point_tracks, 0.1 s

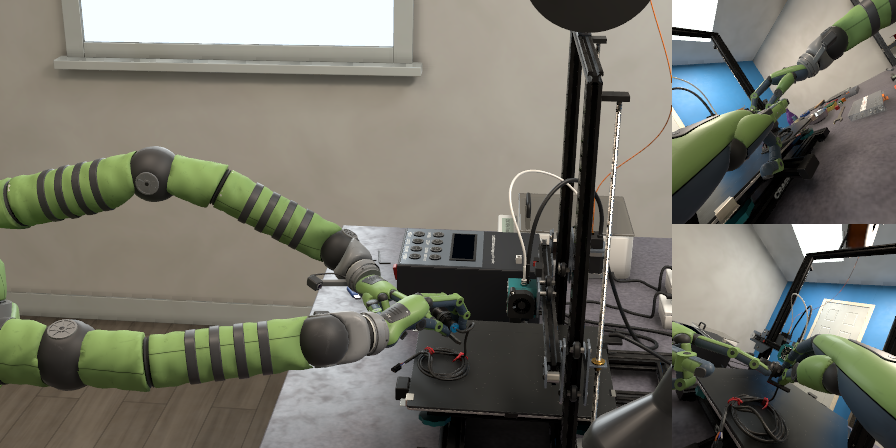R 163 194 1781, 54 50 68, 64 -76 5, 9, tips 20 67 140, 23 93 144, 6 90 145. L 106 224 1914, 31 93 -22, -37 33 87, 0, tips 65 -121 84, 18 -26 78, 6 -175 117. Camera 1732, -1 -93 -36
0: (398.6, 310.2, 1.700)
1: (430.0, 350.4, 1.781)
2: (441.6, 336.3, 1.782)
3: (0.020, 0.067, 0.140)
4: (0.023, 0.093, 0.144)
5: (0.006, 0.090, 0.145)
10: (374.1, 287.6, 1.940)
11: (393.8, 353.9, 1.923)
12: (398.7, 351.3, 1.905)
13: (0.065, -0.121, 0.084)
14: (0.018, -0.026, 0.078)
15: (0.006, -0.175, 0.117)

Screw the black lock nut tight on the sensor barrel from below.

0: (398.5, 310.0, 1.700)
1: (431.8, 347.8, 1.781)
2: (439.7, 338.3, 1.782)
3: (0.022, 0.089, 0.130)
4: (0.022, 0.077, 0.143)
5: (0.006, 0.079, 0.143)
10: (382.5, 290.0, 1.952)
11: (402.0, 355.9, 1.935)
12: (407.0, 353.3, 1.918)
13: (0.065, -0.121, 0.085)
15: (0.004, -0.174, 0.118)
